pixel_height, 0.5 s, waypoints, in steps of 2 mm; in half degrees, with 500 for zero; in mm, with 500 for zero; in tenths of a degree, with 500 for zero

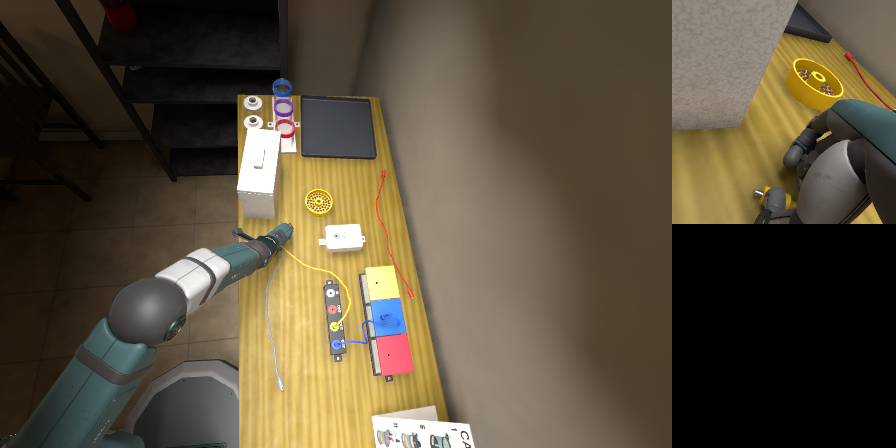R -56 1003 372, -16 97 17, 74 0 67, 14, tips 17 26 107, 17 67 108, 6 44 74. Base. Camera 1818, 13 91 39, 99 -14 0

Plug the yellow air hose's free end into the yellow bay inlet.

R279245424489484488499t500500500i500501500m500500500 B500500500
